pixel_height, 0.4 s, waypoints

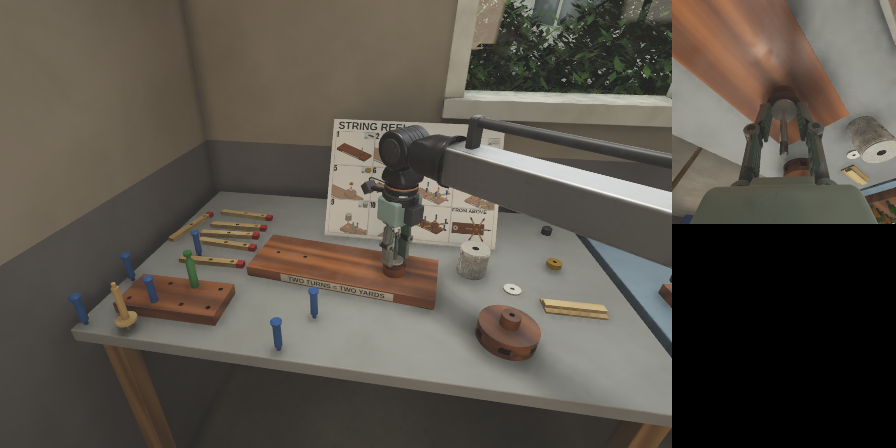R 123 427 629, 0 100 0, 79 0 61, 33. Base. Camera 494, 0 49 87, 100 0 0

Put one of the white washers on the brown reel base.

R394256060500500500492
